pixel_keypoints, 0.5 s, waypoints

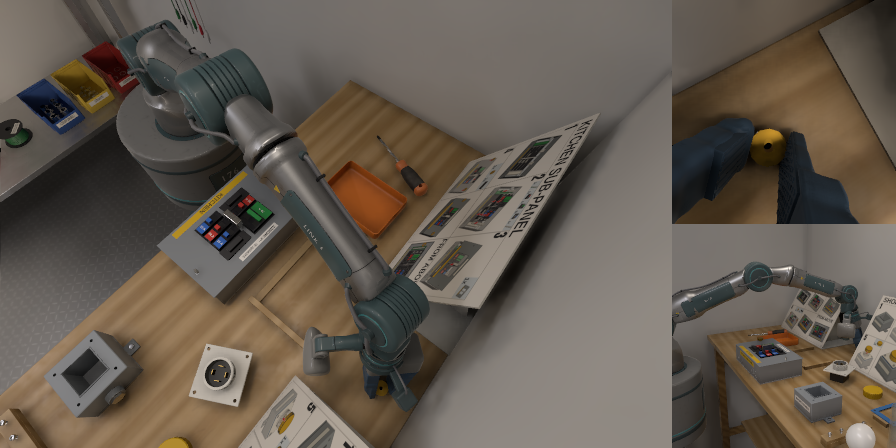R 68 290 633, -1 71 70, -100 6 -7, 24. Base. Camera 713, -1 -45 -89

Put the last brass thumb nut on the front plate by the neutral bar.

R468571435481635444462637445 B500500500
